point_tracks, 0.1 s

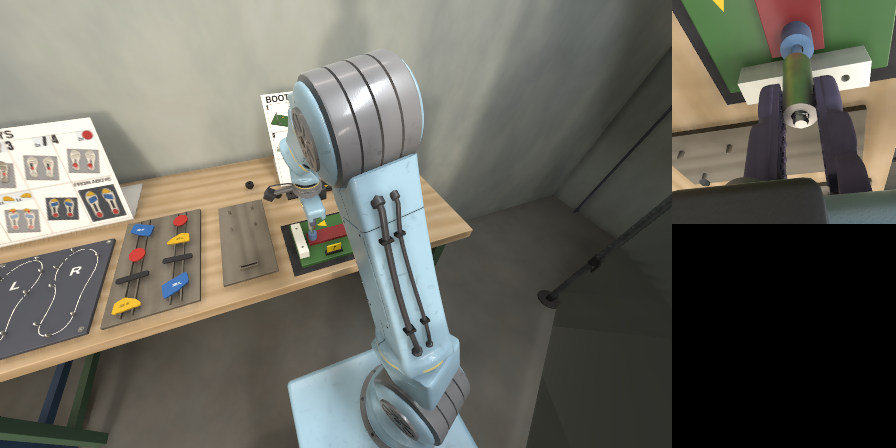R -68 -21 688, 1 68 73, 34 69 -64, 16. Camera 1448, 0 -69 -73
0: (305.4, 178.4, 0.600)
1: (307.6, 210.5, 0.699)
2: (311.3, 219.5, 0.676)

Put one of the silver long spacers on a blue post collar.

0: (306.0, 183.8, 0.611)
1: (308.9, 216.6, 0.705)
2: (310.9, 221.6, 0.692)
